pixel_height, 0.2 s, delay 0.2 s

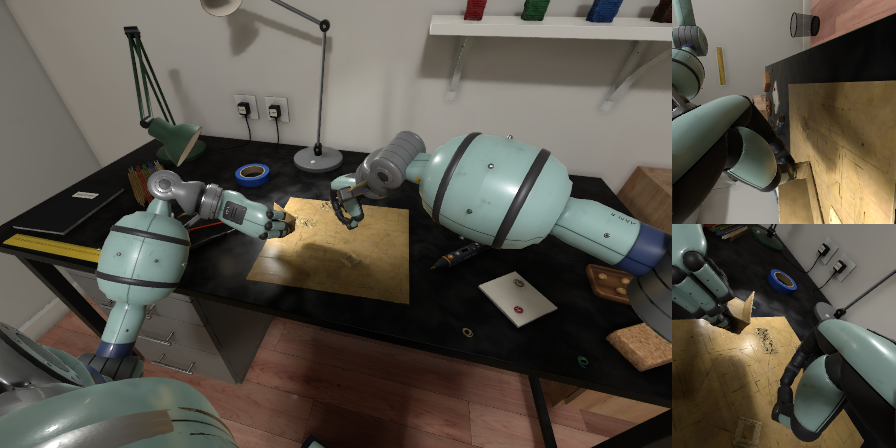R 13 376 455, -4 100 4, -47 -5 88, 0, tips 17 38 106, 19 52 107, 6 45 67, -10 41 60. L -113 396 464, 54 60 59, -76 6 64, 0, tips 16 -41 124, 18 -53 125, 6 -45 63, -10 -43 55. Camera 477, 0 64 77, 100 1 0

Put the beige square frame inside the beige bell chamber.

R346243040497487496508t500493502i498511500m500500504r500499506 L283226080500500500501t502487495i501513495m500500500r500500501
